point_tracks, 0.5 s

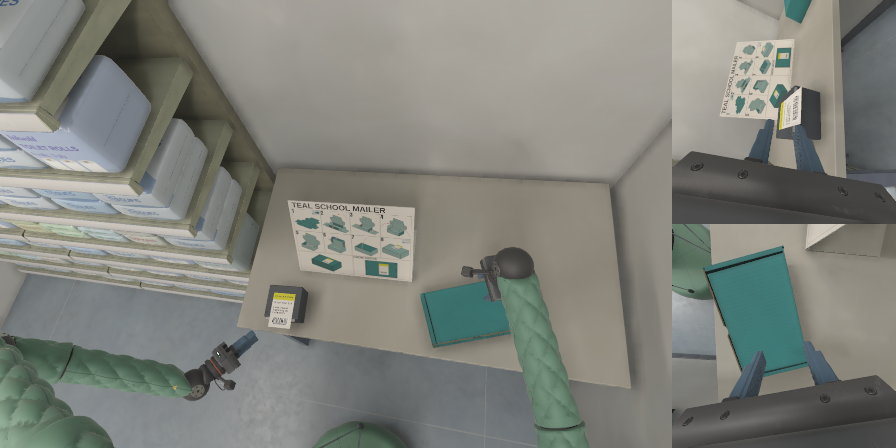R 420 176 1106, 5 38 92, -14 -91 38, 53. L -264 357 1240, 73 -56 39, 5 62 79, 28. Base. Camera 1325, -19 -41 -89
0: (498.9, 274.6, 0.995)
1: (488.1, 298.5, 1.092)
2: (480.8, 273.2, 1.120)
10: (219.0, 362.9, 1.193)
11: (252.9, 339.3, 1.259)
12: (249.7, 333.4, 1.221)
base: (0.000, 0.000, 0.000)

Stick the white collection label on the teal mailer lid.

0: (499.1, 274.6, 0.996)
1: (488.3, 298.4, 1.093)
2: (480.9, 273.1, 1.120)
10: (240.1, 355.0, 1.256)
11: (270.6, 329.7, 1.306)
12: (265.8, 325.5, 1.266)
base: (0.000, 0.000, -0.001)
